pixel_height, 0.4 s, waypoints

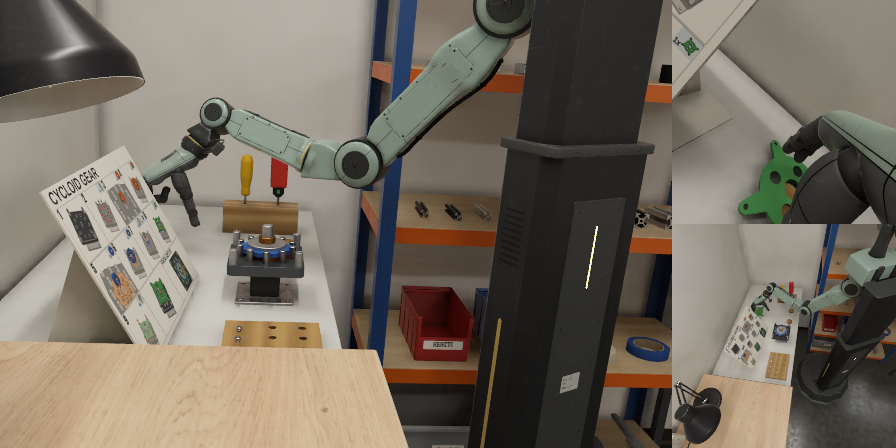R -356 406 1453, 1 100 -1, -97 1 -25, 115, tips 20 -13 147, 31 126 149, 8 125 150, -14 48 80. Base. Camera 487, 2 26 97, 100 -7 0

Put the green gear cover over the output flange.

R138221066501498501500t500500500i500500500m500500500r500500500 B500500500
